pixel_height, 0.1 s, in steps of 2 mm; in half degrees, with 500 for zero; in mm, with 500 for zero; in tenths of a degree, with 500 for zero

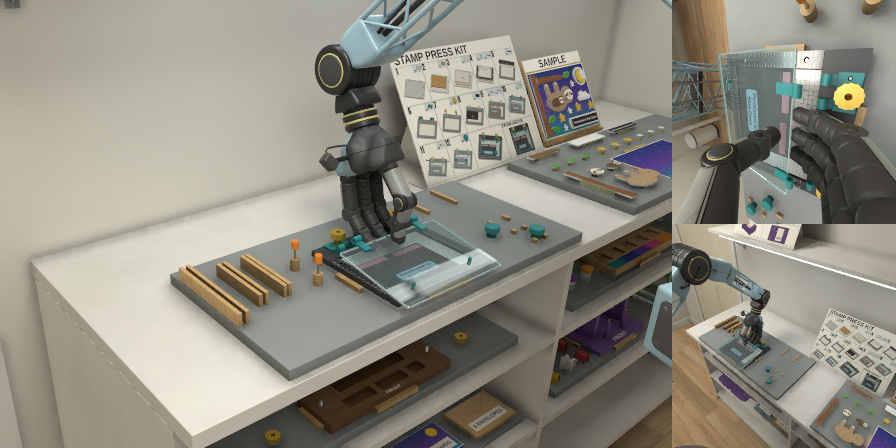R 105 519 1071, 28 90 -34, -57 44 69, 12, tips 0 -17 175, 30 18 180, 0 18 180, -30 19 180. Base. Camera 1439, 1 43 90, 100 -3 0

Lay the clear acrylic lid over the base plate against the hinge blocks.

R388232458515500512510t500491501i500502498m500502497r500501498 B500500500
